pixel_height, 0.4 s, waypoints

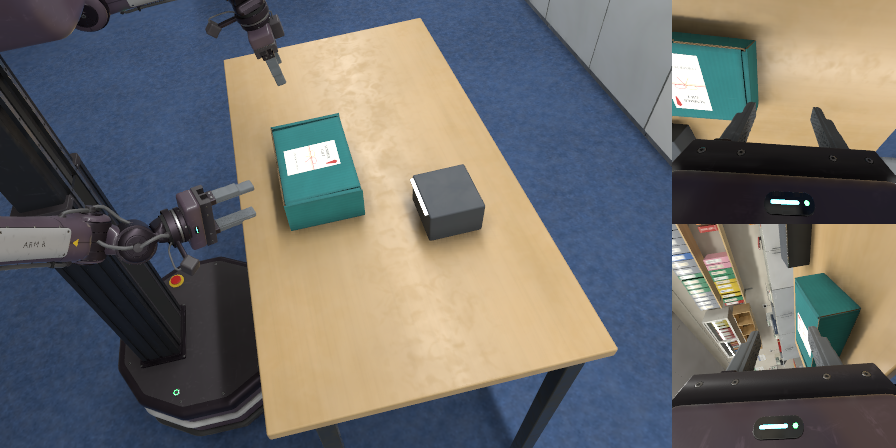R -244 707 639, 84 17 51, -17 98 -3, 60. L -205 677 997, 17 98 3, -19 0 98, 70. Base. Camera 860, -9 78 62, 99 11 0

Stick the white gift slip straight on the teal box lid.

done
